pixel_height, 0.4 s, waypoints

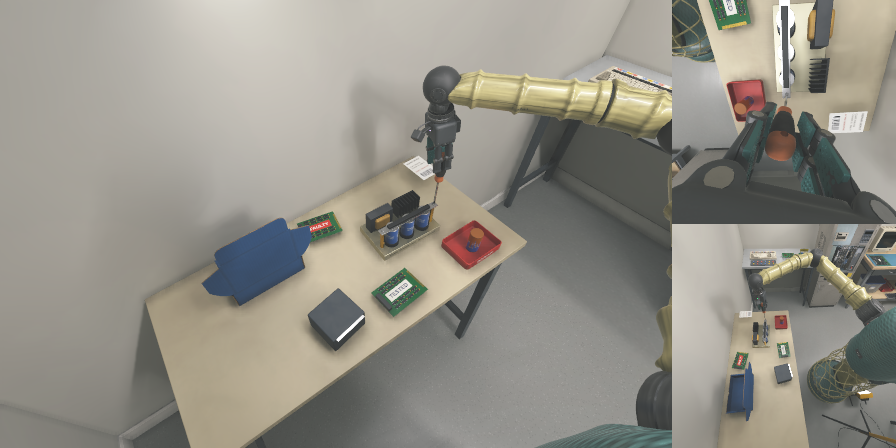R 236 672 763, 11 99 0, -20 2 98, 31. Base. Camera 970, -7 77 63, 100 9 0

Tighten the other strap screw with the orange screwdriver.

R437160292500595501469 B500500500
